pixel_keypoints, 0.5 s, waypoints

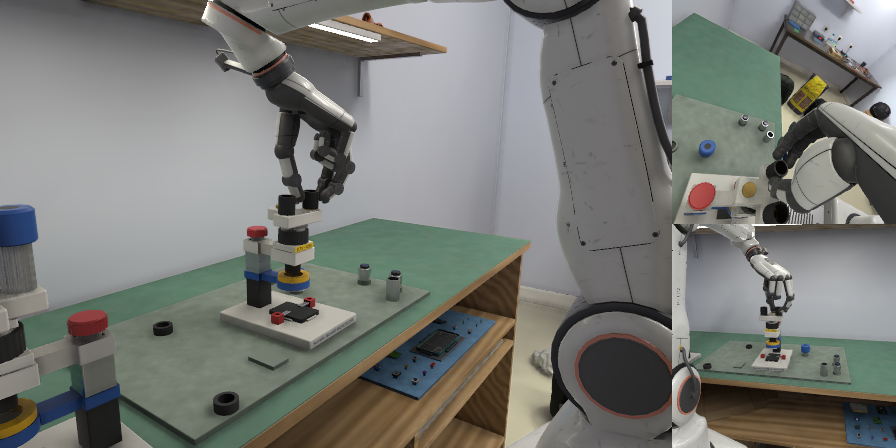R -42 -56 805, -4 97 24, 85 -9 52, 25, tips 22 44 176, 34 91 178, 9 88 177, -15 61 79, -31 59 72. Base. Camera 359, 1 -98 -21

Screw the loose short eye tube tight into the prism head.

R480340498475452482478444513t500498500i500500500m500504501r500497511l501497507 B500500500
